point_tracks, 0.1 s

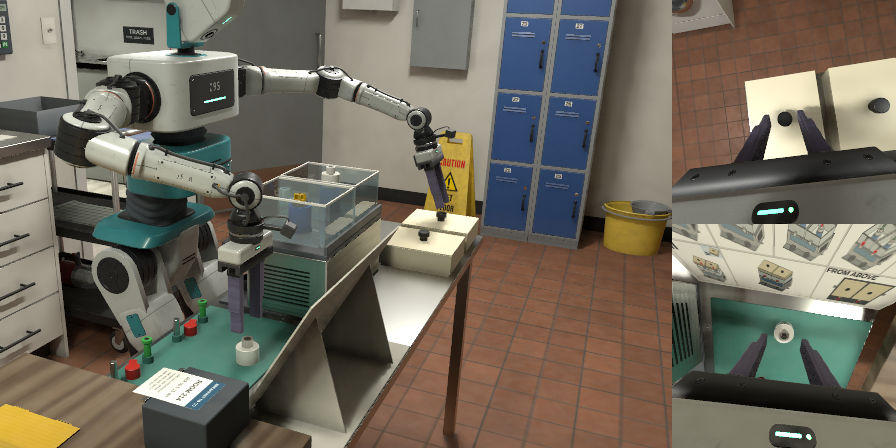R -174 184 1304, -4 95 32, -38 28 -88, 62. L 320 -67 2017, 29 94 18, -39 28 -88, 50. Base. Camera 687, 3 -95 -32
0: (245.4, 260.3, 1.266)
1: (256.0, 309.1, 1.340)
2: (235.0, 326.2, 1.268)
10: (430.7, 162.6, 1.996)
11: (438.1, 203.7, 1.987)
12: (444.0, 197.8, 2.048)
base: (0.000, 0.000, 0.000)

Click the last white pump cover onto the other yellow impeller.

0: (245.1, 263.9, 1.268)
1: (256.0, 312.6, 1.342)
2: (235.0, 329.8, 1.271)
10: (430.6, 162.6, 1.996)
11: (438.1, 203.7, 1.987)
12: (443.9, 197.8, 2.048)
